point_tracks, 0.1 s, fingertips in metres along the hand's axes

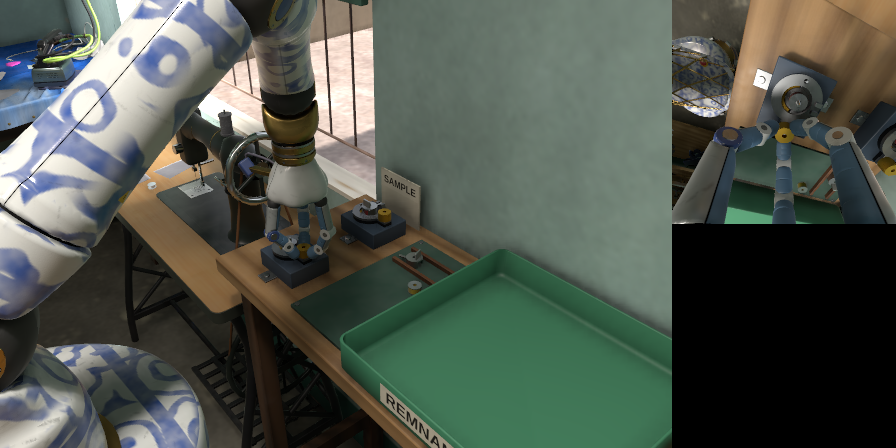R -49 34 957, 5 85 52, 88 -29 38, 15, tips 0 -15 146, 14 8 146, -13 8 146. Base. Camera 588, -5 -85 -53
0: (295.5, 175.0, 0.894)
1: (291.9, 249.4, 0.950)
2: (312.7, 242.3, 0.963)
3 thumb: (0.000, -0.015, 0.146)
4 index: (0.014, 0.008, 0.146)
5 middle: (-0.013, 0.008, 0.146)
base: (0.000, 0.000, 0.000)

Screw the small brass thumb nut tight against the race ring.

0: (295.1, 174.2, 0.892)
1: (295.7, 245.4, 0.956)
2: (309.3, 244.4, 0.956)
3 thumb: (0.000, -0.002, 0.140)
4 index: (0.000, 0.001, 0.138)
5 middle: (0.000, -0.001, 0.138)
